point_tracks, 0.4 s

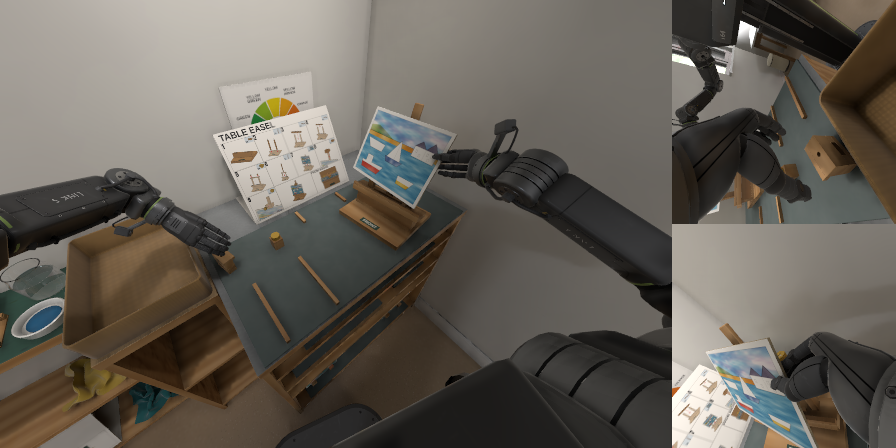R 240 -157 524, -73 -23 64, 68 -34 65, 0, tips 15 34 104, 18 45 105, 4 42 104, -10 38 101, -23 40 92. L -311 49 565, 29 36 89, -79 -44 43, 70, tips 13 2 104, 17 -81 106, 3 -81 105, -11 -81 102, -24 -81 89. Base. Head -20 45. Camera 549, 0 -71 -71
0: (499.2, 158.5, 0.446)
1: (435.9, 156.7, 0.517)
2: (439.2, 155.4, 0.530)
3: (0.015, 0.034, 0.104)
4: (0.018, 0.045, 0.105)
5: (0.004, 0.042, 0.104)
6: (-0.010, 0.038, 0.101)
7: (-0.023, 0.040, 0.092)
10: (165.9, 225.8, 0.458)
11: (202.0, 234.0, 0.584)
12: (221.8, 251.1, 0.545)
13: (0.013, 0.002, 0.104)
14: (0.017, -0.081, 0.106)
15: (0.003, -0.081, 0.105)
16: (-0.011, -0.081, 0.102)
17: (-0.024, -0.081, 0.089)
base: (0.000, 0.000, 0.000)
head: (-0.357, 0.785)

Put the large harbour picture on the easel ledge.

0: (500.6, 157.7, 0.451)
1: (437.8, 155.4, 0.522)
2: (441.1, 154.1, 0.534)
3: (0.015, 0.071, 0.079)
4: (0.016, 0.022, 0.092)
5: (0.004, 0.036, 0.101)
6: (-0.010, 0.035, 0.099)
7: (-0.023, 0.041, 0.092)
10: (165.9, 225.8, 0.458)
11: (202.1, 234.1, 0.584)
12: (221.8, 251.1, 0.545)
13: (0.013, 0.002, 0.105)
14: (0.017, -0.080, 0.105)
16: (-0.011, -0.082, 0.102)
17: (-0.024, -0.082, 0.090)
